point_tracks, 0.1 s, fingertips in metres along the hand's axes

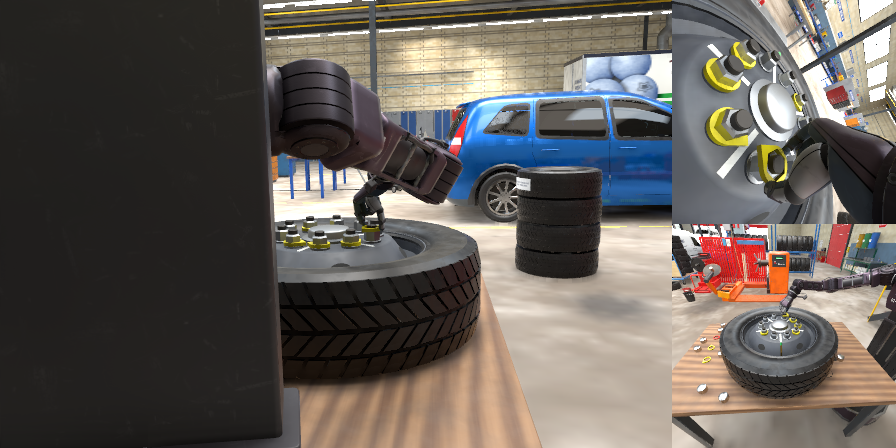R 85 2 1258, 25 89 37, -69 -10 71, 23, tips 12 14 104, 13 64 105, 5 37 56, -8 35 51, -18 34 46. Base. Camera 463, -3 -98 -17
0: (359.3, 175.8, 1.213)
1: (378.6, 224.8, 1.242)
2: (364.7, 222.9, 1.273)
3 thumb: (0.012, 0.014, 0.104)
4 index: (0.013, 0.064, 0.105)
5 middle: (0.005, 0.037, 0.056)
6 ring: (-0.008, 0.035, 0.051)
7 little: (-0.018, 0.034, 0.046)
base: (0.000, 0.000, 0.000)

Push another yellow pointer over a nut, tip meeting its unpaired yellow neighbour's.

0: (359.4, 180.7, 1.215)
1: (376.3, 229.1, 1.249)
2: (367.1, 227.8, 1.270)
3 thumb: (0.013, 0.021, 0.103)
4 index: (0.013, 0.059, 0.105)
5 middle: (0.005, 0.037, 0.057)
